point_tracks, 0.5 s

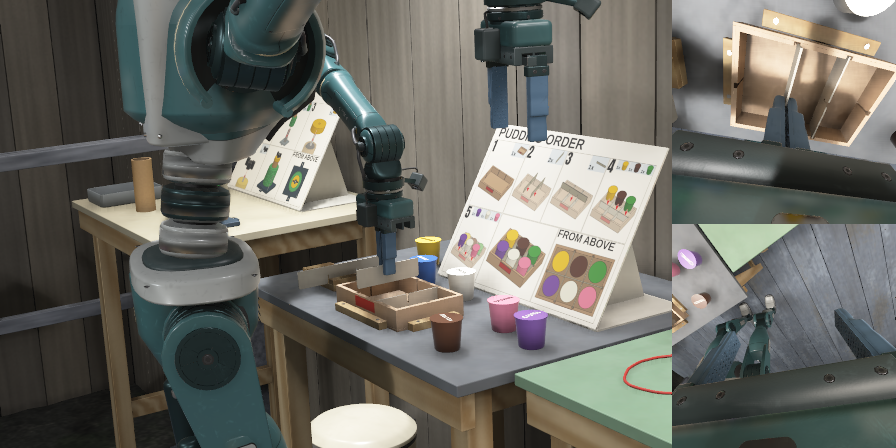R 212 -117 1311, 6 97 22, 21 21 -96, 110. L 86 72 1884, 6 97 22, 50 17 -85, 1. Base. Camera 1367, -6 -97 -22
0: (514.0, 19.2, 1.284)
1: (497.0, 116.6, 1.373)
2: (537.7, 130.2, 1.248)
10: (383.0, 196.0, 1.857)
11: (389.8, 267.1, 1.875)
12: (383.0, 264.5, 1.893)
base: (0.000, 0.000, 0.000)

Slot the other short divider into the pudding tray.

0: (514.0, 19.4, 1.284)
1: (497.0, 116.8, 1.373)
2: (537.7, 130.4, 1.248)
10: (383.4, 203.2, 1.860)
11: (389.9, 274.0, 1.878)
12: (383.5, 271.6, 1.895)
